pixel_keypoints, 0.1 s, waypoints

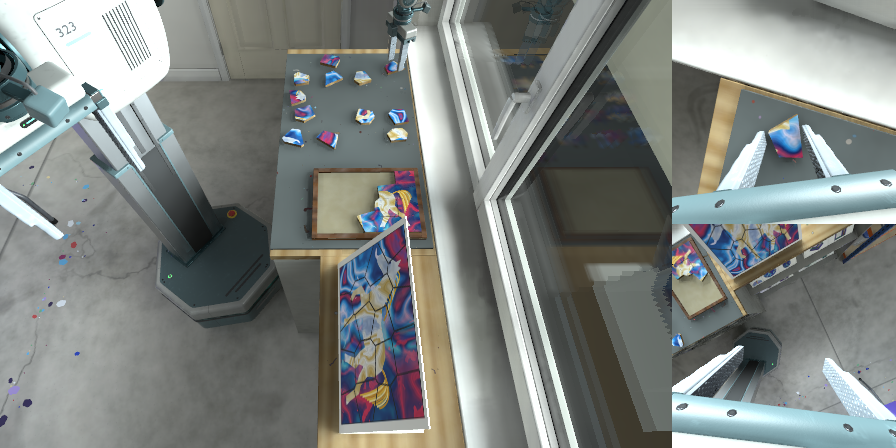R -334 -42 534, 0 50 87, -58 71 -40, 128. L 227 -616 1468, 0 50 87, 43 78 -45, 59. Base. Camera 1004, 0 -50 -87

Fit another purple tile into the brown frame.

R202362500301402500213510500 L563217505563270505553251505 B500501500
